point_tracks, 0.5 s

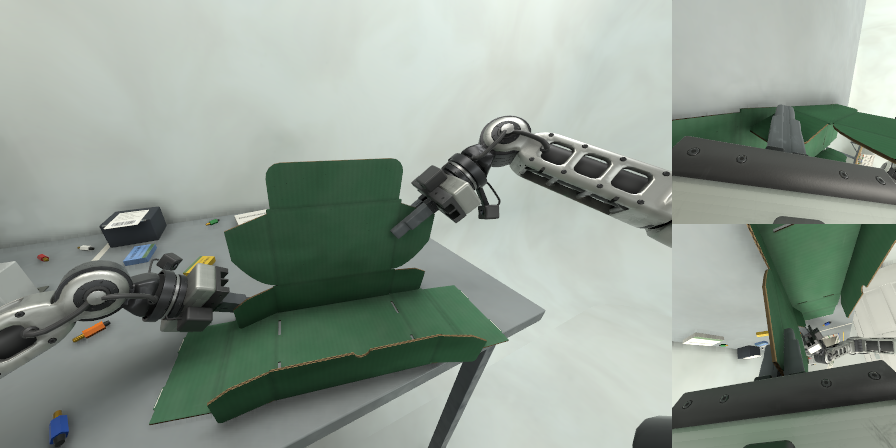R 112 9 404, -71 66 25, 11 46 -88, 3. L -158 150 416, 63 34 69, 68 -68 -28, 0. Base. Head -25 27. Camera 357, 0 -89 -45
0: (453.0, 181.1, 0.374)
1: (394.7, 224.8, 0.415)
2: (399.3, 230.9, 0.394)
10: (177.5, 296.1, 0.333)
11: (253.0, 300.6, 0.413)
12: (246.8, 306.8, 0.419)
base: (0.000, 0.000, 0.000)
head: (-0.436, 0.464)

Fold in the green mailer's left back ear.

0: (450.6, 185.0, 0.378)
1: (393.7, 228.8, 0.418)
2: (397.4, 234.1, 0.400)
10: (257.9, 286.1, 0.318)
11: (296.5, 299.0, 0.419)
12: (286.7, 302.1, 0.421)
